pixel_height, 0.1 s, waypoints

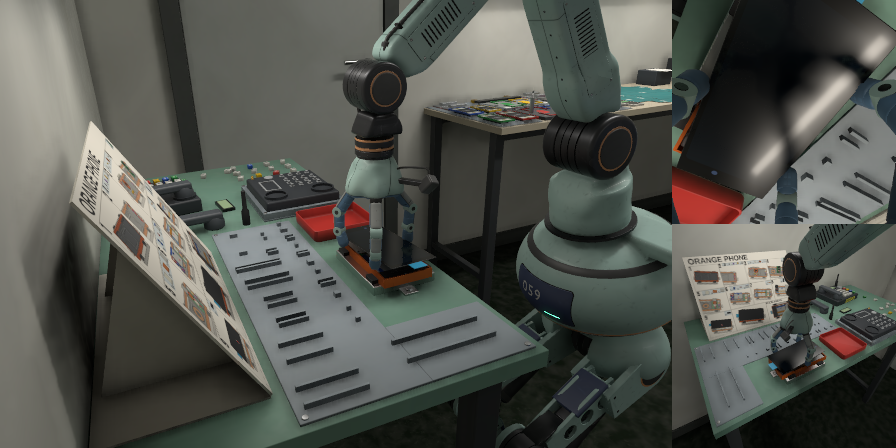R 50 345 742, -1 100 -1, -88 -1 -48, 103, tips 0 -64 147, 48 31 148, -48 31 148. Base. Camera 394, -2 38 92, 100 4 0

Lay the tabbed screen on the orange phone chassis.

R373245043500512500486t500508500i497495500m503495500 B500500500
